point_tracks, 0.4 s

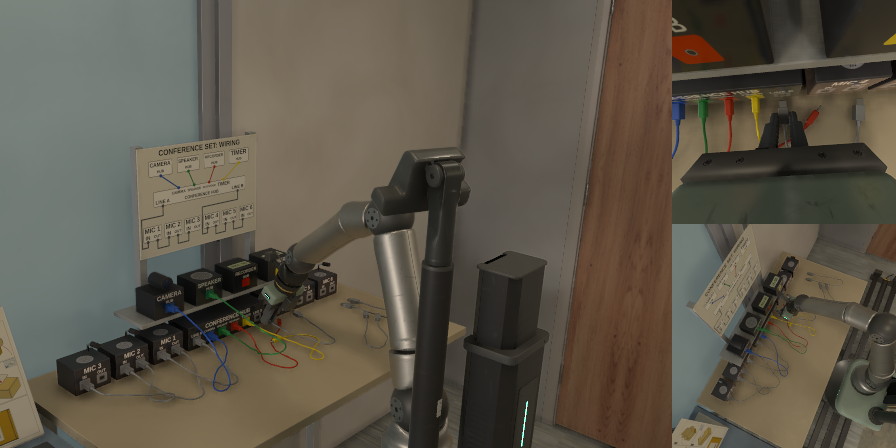R -176 245 1884, -41 72 56, 65 -19 73, 14. Base. Camera 806, 4 -96 -28
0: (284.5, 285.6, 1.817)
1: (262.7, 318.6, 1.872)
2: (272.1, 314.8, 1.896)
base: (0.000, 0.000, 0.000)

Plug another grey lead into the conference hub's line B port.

0: (283.7, 285.3, 1.819)
1: (263.8, 317.4, 1.878)
2: (269.5, 315.2, 1.893)
